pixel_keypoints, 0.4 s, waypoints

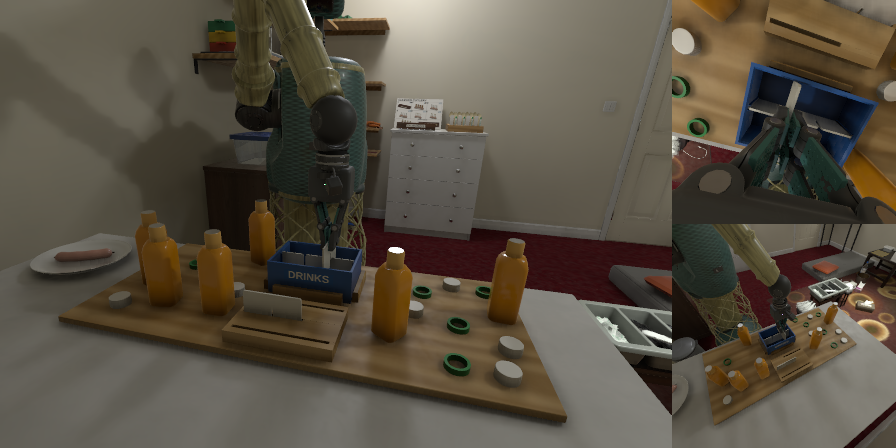R -12 30 701, -3 95 31, -97 -10 21, 2. Camera 373, 3 -95 -32

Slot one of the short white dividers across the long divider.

R495457515497542514489540513
